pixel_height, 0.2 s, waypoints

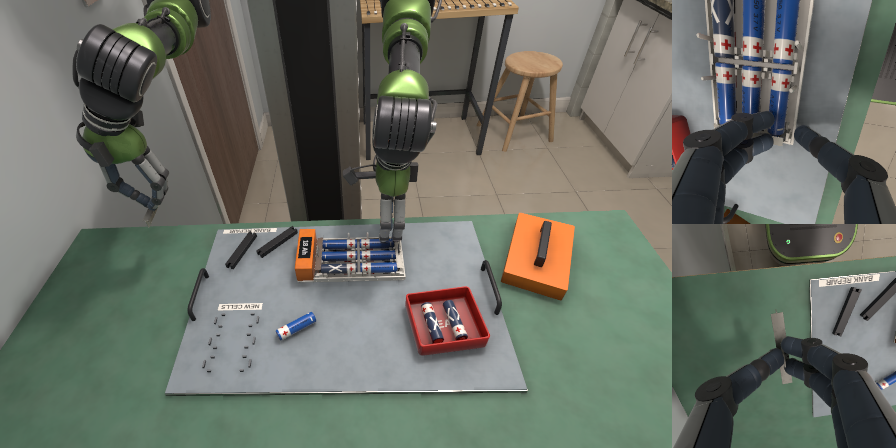R -348 423 518, 9 100 0, 100 -9 -2, 0, tips 0 -8 145, 12 6 146, -12 7 146. L 65 529 523, -4 98 -21, 2 21 98, 18, tips 0 18 145, 12 -17 147, -12 -17 146. Base. Camera 574, -4 70 72, 100 6 0

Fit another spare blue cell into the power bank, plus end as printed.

R148198150t500507497i500494497m500494498 L386229044500500500501t500499500i500500500m500499500 B500500500
